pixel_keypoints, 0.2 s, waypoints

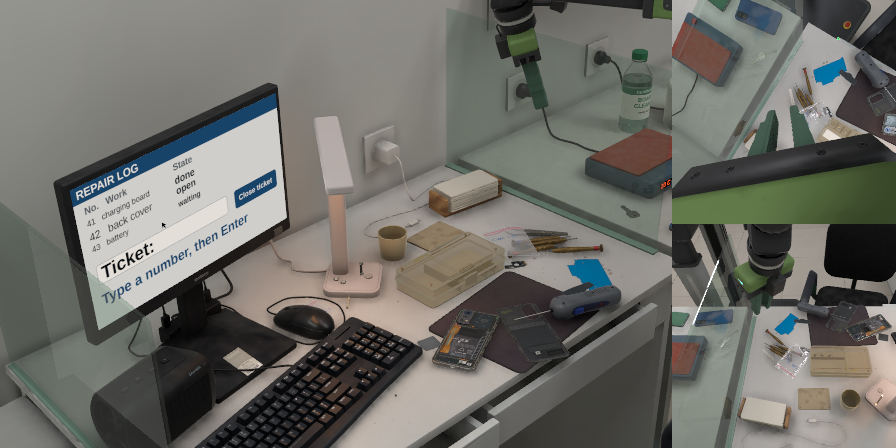R 368 -229 1830, 35 79 50, -7 55 -83, 20. Camera 1010, -5 -87 -49

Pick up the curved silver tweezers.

R683246508
